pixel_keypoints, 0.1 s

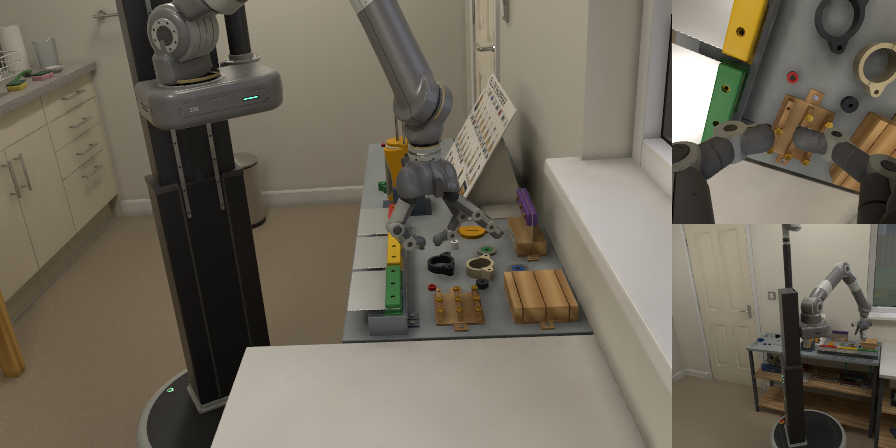R 178 39 1325, 10 91 40, 96 -19 19, 15, tips 0 -20 158, 30 125 157, 0 18 160, -30 124 157. Base. Camera 1457, -10 -91 -39

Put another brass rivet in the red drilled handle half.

R592463489589554488602548490t500501500i500500500m500500500r500500500 B500500500
